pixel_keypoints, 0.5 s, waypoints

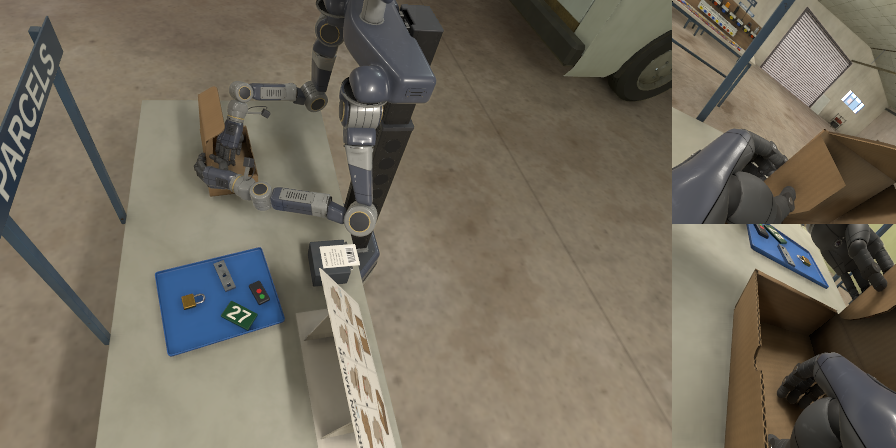R -372 -245 1479, -15 58 80, -24 76 -60, 42, tips 15 18 124, 20 74 125, 4 76 125, -13 77 122, -27 79 109. L -400 -212 1275, -38 -68 63, 92 -18 35, 9, tips 16 -43 120, 22 -66 125, 4 -67 125, -13 -68 121, -28 -69 110. Base. Camera 1117, 15 -58 -80

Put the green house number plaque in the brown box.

R398366505403392507396412503t501501500i500502501m500500500r500500500l500501500 L388449479394410488366416473t499534504i499482500m501483500r500484500l500481499 B500500500
